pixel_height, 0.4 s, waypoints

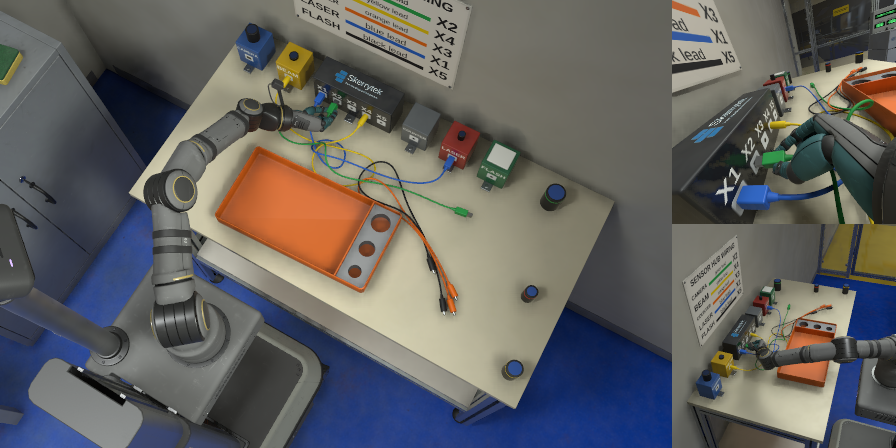R -67 1575 868, 57 50 65, 74 3 -67, 2, tips 6 30 103, 14 50 106, 5 38 53. Base. Camera 1619, -3 94 34, 100 3 0

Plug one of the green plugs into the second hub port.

R330108045500500500498t508526488i503474486m500499501 B500500500
